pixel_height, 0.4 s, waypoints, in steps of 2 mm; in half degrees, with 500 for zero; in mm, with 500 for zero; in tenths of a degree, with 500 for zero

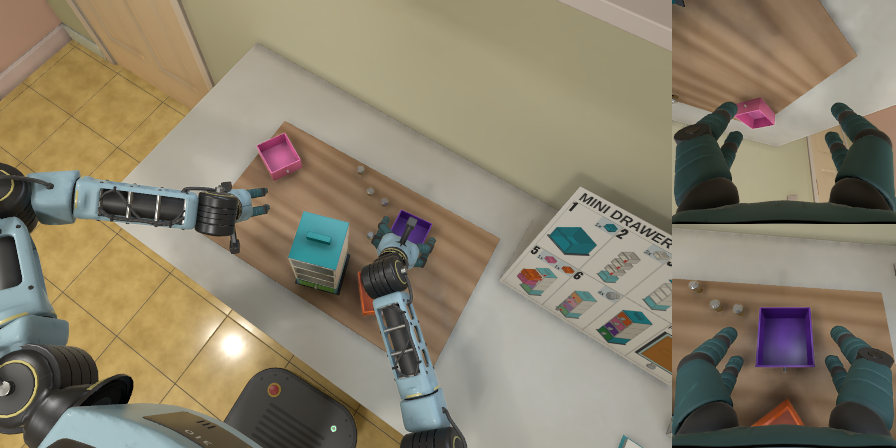R 155 922 326, 32 73 61, 89 0 -46, 97, tips 18 -57 131, 19 57 131, -19 57 131, -19 -56 131. L -217 855 385, -6 87 49, -99 0 -11, 97, tips 19 57 131, 19 -57 131, -19 -57 131, -19 57 131. Base. Camera 1855, 0 93 36, 100 0 0

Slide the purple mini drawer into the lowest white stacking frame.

R402244442500500500501t500500500i500501500m500500500r500500500 L238201500500500500501t500500500i500499500m500500500r500500499 B500500500
